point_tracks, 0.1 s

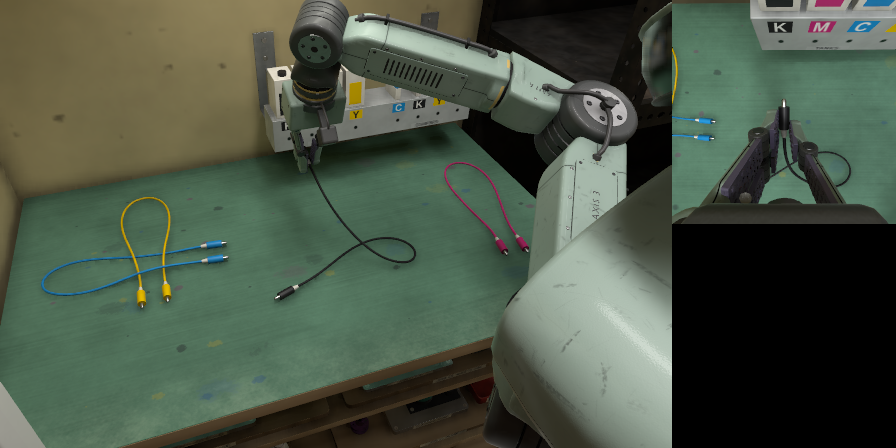R -47 -115 885, -11 53 84, 95 -20 25, 12. Base. Camera 628, 0 -77 -63
0: (312.1, 102.0, 0.784)
1: (297.9, 155.7, 0.881)
2: (316.1, 152.6, 0.888)
base: (0.000, 0.000, 0.000)

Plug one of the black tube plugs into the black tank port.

0: (300.6, 92.5, 0.823)
1: (294.2, 151.3, 0.912)
2: (305.5, 149.3, 0.917)
